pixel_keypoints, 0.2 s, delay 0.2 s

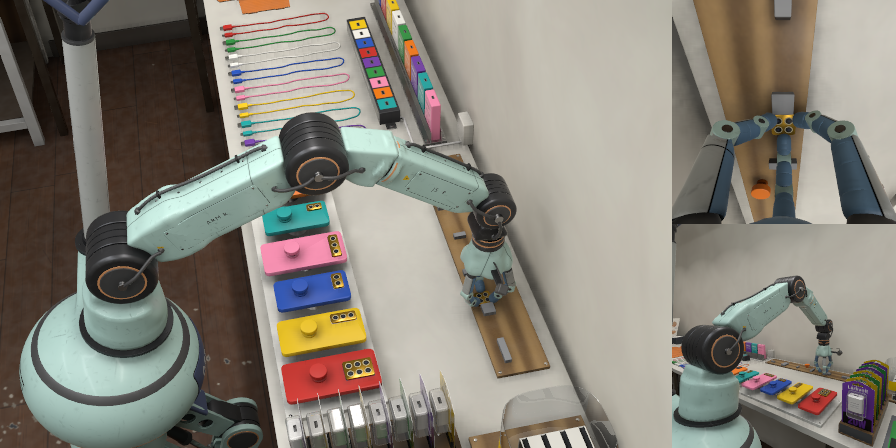R 285 135 1846, 6 70 71, -94 -20 27, 22, tips 0 -18 147, 17 10 147, -16 9 147. Base. Camera 1458, -6 -70 -72

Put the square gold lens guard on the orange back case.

R649537498652602499639598497t500505498i492495496m506496497 B500500500
